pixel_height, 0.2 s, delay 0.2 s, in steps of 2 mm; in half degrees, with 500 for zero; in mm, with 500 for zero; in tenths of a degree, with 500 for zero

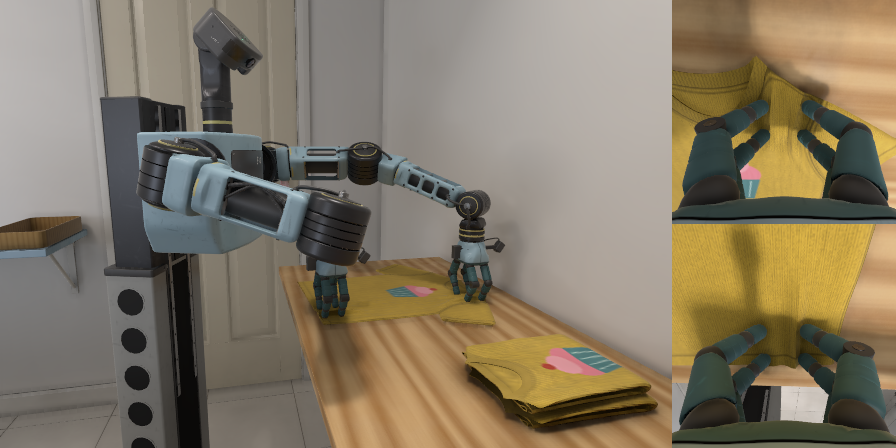R -14 345 900, 0 100 0, 27 0 -96, 33, tips 19 -25 130, 19 24 130, -19 24 129, -19 -24 129. L 327 345 996, 0 100 0, 27 0 -96, 33, tips 19 26 130, 19 -24 130, -19 -24 130, -19 24 130. Base. Camera 1140, 0 17 99, 100 0 0

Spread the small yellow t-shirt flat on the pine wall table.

R330308397500500500467t500515499i500482497m500482498r500518497 L468293397500500500473t500488499i500513498m500513498r500486498 B500500500
